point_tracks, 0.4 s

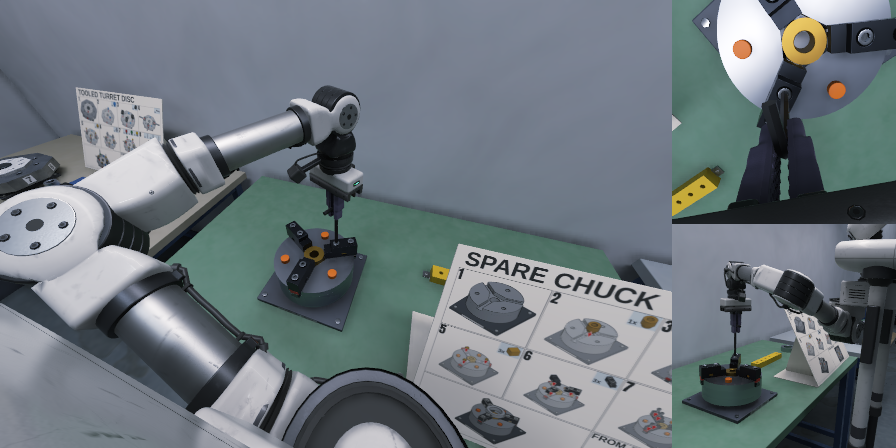R -2 -27 528, 0 72 69, -72 -48 50, 8. Base. Camera 613, 0 -72 -70
0: (334.3, 165.7, 0.445)
1: (338.4, 214.1, 0.521)
2: (330.0, 208.7, 0.535)
base: (0.000, 0.000, 0.000)

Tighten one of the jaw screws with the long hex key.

0: (335.4, 165.5, 0.444)
1: (339.6, 210.9, 0.528)
2: (331.2, 211.8, 0.526)
